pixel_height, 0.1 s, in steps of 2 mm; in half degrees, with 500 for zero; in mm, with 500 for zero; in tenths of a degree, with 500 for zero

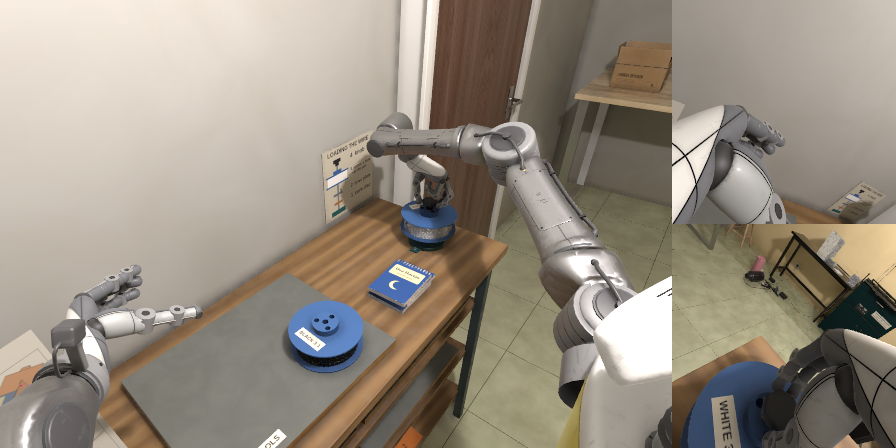R 247 600 1042, 0 100 -1, 92 0 -39, 40, tips 14 20 134, 27 76 135, 7 76 135, -12 47 60. L -247 365 418, 52 26 81, 84 0 -54, 104, tips 9 10 133, 25 -112 135, 7 -113 135, -11 -113 131. Base. Camera 1599, -2 54 84, 100 4 0

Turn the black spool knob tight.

R430200499500500500506t499497500i500506500m500505500r500499500 L159291617500500500500 B500500500
